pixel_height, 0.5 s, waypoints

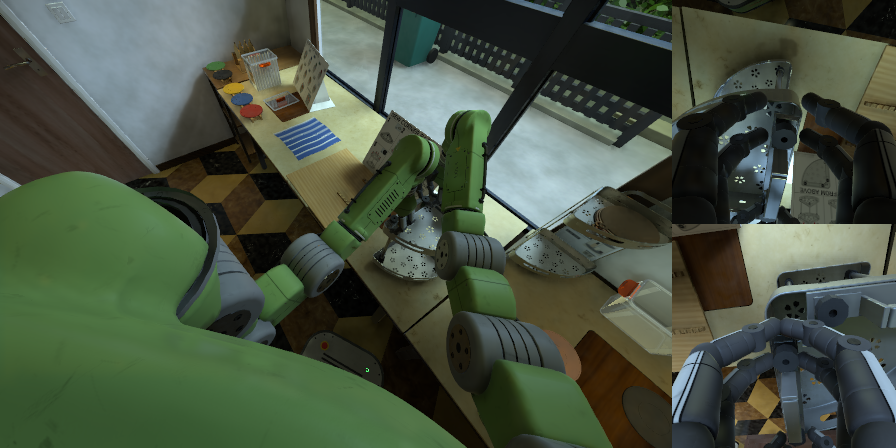R 306 579 466, 0 100 0, 48 0 -88, 0, tips 18 -8 143, 18 3 142, -18 18 146, -18 -16 146. L 167 578 368, 0 100 0, -67 1 74, 29, tips 18 22 147, 18 -22 147, -18 -22 146, -18 23 147. Base. Camera 898, 0 85 53, 100 0 0

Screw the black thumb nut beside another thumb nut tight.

R430199320499578500518t500489503i500516504m500502501r500497500 L394222321500419500488t500495499i500506499m500505499r500494499 B500500500
